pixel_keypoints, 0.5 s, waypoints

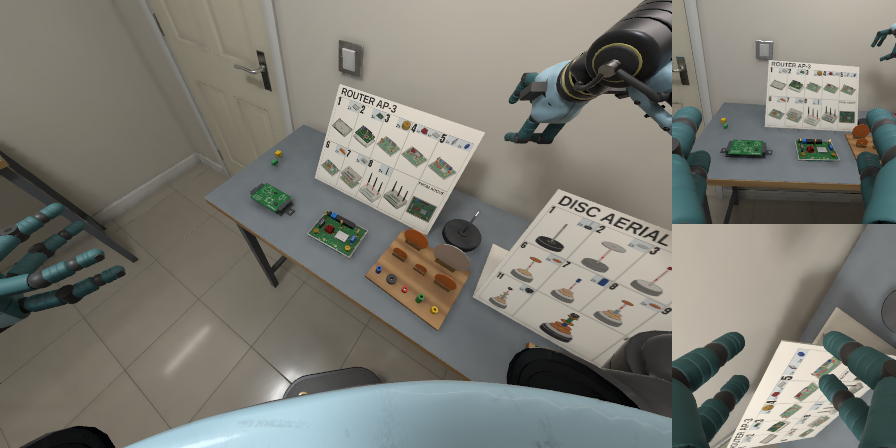R 362 -206 468, 18 -7 98, -6 99 8, 54, tips 19 -35 131, 19 35 131, -19 35 131, -19 -36 131. L -340 24 324, 60 -61 52, 80 44 -40, 112, tips 19 66 131, 19 -66 131, -19 -66 131, -19 66 131. Base. Camera 1458, 0 -58 -81

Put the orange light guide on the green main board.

R737290492691304493686368495t500500500i500500500m500500500r500500500 L130632501267562500229493501 B500500500
